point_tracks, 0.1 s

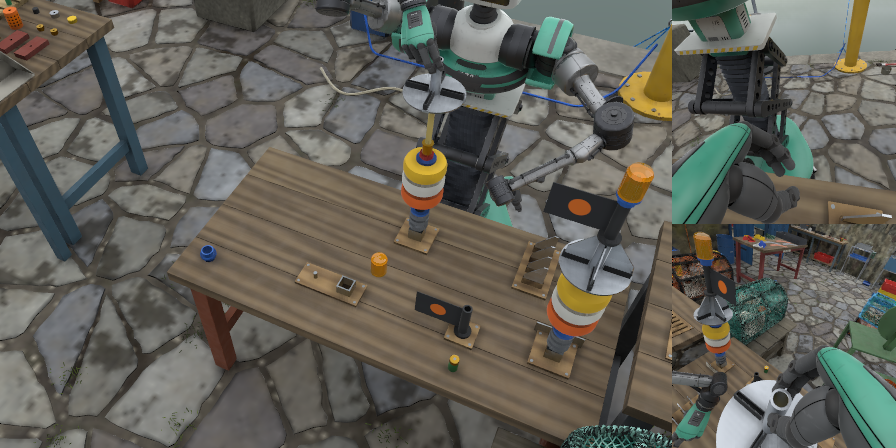R 238 -378 1488, 42 65 64, -15 74 -65, 17, tips 15 28 125, 24 60 125, 6 60 125, -10 43 56, -22 42 51. L 520 -59 1808, 48 56 68, 5 75 -66, 18, tips 15 -30 124, 23 -63 125, 6 -64 125, -10 -40 66, -21 -39 60. Base. Camera 1523, -2 -65 -76
0: (418.8, 19.4, 1.411)
1: (436.1, 58.3, 1.500)
2: (435.4, 67.3, 1.476)
3: (0.015, 0.028, 0.125)
4: (0.024, 0.060, 0.125)
5: (0.006, 0.060, 0.125)
6: (-0.010, 0.043, 0.056)
7: (-0.022, 0.042, 0.051)
10: (504.1, 177.0, 1.727)
11: (518.1, 207.4, 1.796)
12: (514.9, 197.8, 1.821)
13: (0.015, -0.030, 0.124)
14: (0.023, -0.063, 0.125)
15: (0.006, -0.064, 0.125)
16: (-0.010, -0.040, 0.066)
17: (-0.021, -0.039, 0.060)
base: (0.000, 0.000, 0.000)

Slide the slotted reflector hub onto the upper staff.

0: (416.7, 38.9, 1.450)
1: (433.5, 77.4, 1.534)
2: (433.1, 82.9, 1.519)
3: (0.016, 0.047, 0.119)
4: (0.023, 0.053, 0.123)
5: (0.005, 0.050, 0.121)
6: (-0.011, 0.044, 0.055)
7: (-0.021, 0.041, 0.051)
10: (504.1, 176.9, 1.727)
11: (518.1, 207.4, 1.796)
12: (514.9, 197.7, 1.821)
